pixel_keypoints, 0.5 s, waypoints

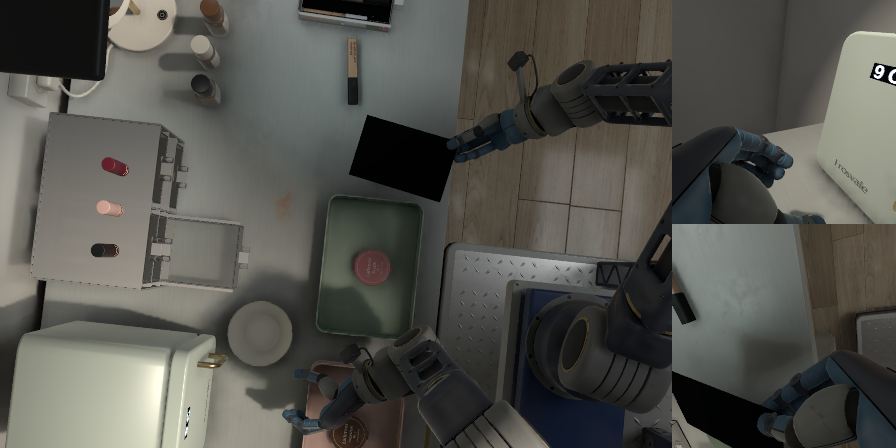R 187 -126 1219, -92 38 9, 10 -1 100, 0, tips 13 32 104, 17 42 105, 3 43 105, -11 39 102. L -61 261 1176, -80 -16 58, 22 -97 4, 47, tips 13 -9 105, 17 -70 106, 3 -69 105, -10 -69 102. Camera 1317, 0 -4 -100

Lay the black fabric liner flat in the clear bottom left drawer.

R606363398536429426540428427t500506498i500495498m500498499r500500500 L523789500464724500455783500t500500500i500500500m500500500r500500500
